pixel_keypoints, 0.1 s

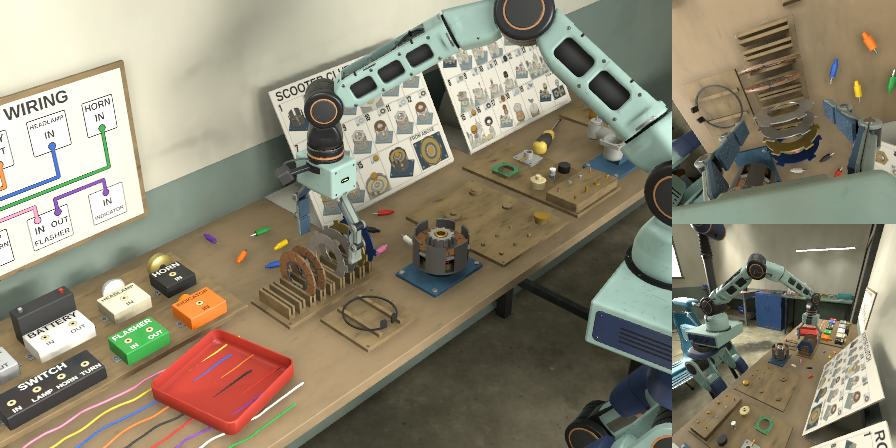R -13 36 1582, 2 85 53, -69 -37 63, 123. Base. Camera 1778, -2 -85 -53

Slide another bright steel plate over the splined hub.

R491456506519563506467517505 B500500500
